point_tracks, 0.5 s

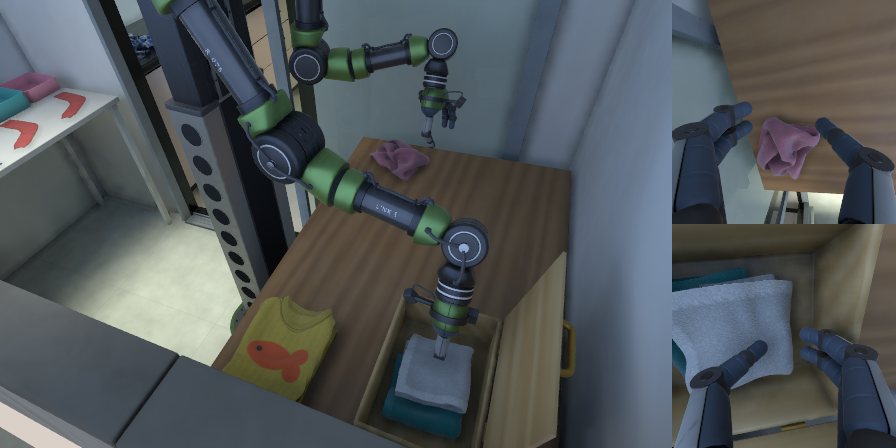R 213 222 810, 12 63 77, 38 -75 55, 36, tips 0 -27 145, 12 26 147, -12 26 146. L 294 -257 1170, 31 62 72, -61 71 -35, 70, tips 0 44 145, 12 -43 147, -12 -43 147. Base. Camera 813, -7 -72 -69
0: (449.5, 307.7, 0.717)
1: (440.5, 349.6, 0.794)
2: (447.1, 324.1, 0.825)
3: (0.000, -0.027, 0.145)
4: (0.012, 0.026, 0.147)
5: (-0.012, 0.026, 0.146)
10: (432.9, 96.5, 1.084)
11: (430.6, 142.3, 1.155)
12: (447.1, 122.1, 1.186)
13: (0.000, 0.044, 0.145)
14: (0.012, -0.043, 0.147)
15: (-0.012, -0.043, 0.147)
base: (0.000, 0.000, 0.000)

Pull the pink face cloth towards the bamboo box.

0: (447.4, 300.7, 0.696)
1: (441.3, 343.0, 0.775)
2: (448.0, 316.1, 0.804)
3: (0.000, -0.028, 0.145)
10: (432.9, 96.5, 1.084)
11: (430.5, 142.4, 1.155)
12: (447.2, 122.0, 1.186)
13: (0.000, 0.045, 0.145)
